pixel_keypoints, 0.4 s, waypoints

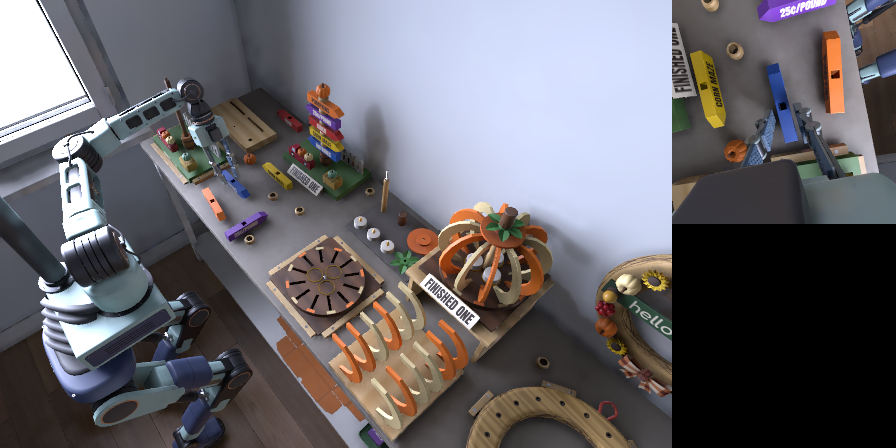R -344 -160 1425, 26 80 54, -74 52 -42, 36. Base. Camera 1053, -1 -62 -78

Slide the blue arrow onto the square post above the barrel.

R378381509401424508386437509
